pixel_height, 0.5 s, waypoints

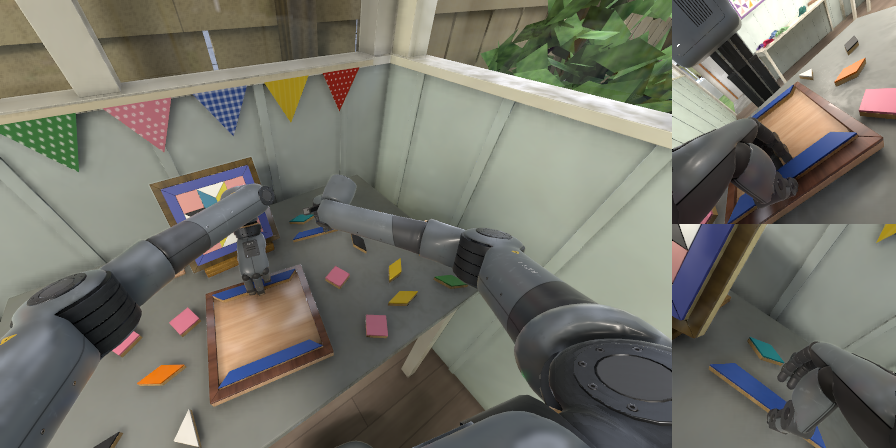R -43 578 609, 0 100 0, -35 0 94, 39, tips 17 19 123, 26 74 124, 6 74 124, -13 41 66. L -213 580 376, -3 100 -1, -37 0 93, 21, tips 17 -28 124, 25 -65 125, 6 -65 125, -13 -41 61. Base. Camera 624, 0 69 72, 100 0 0

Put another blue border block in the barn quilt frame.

R322227021500500500479t500510500i499492500m500492500r500500499 L254283043500500500504t500503500i500497500m500497500r500500500 B500500500
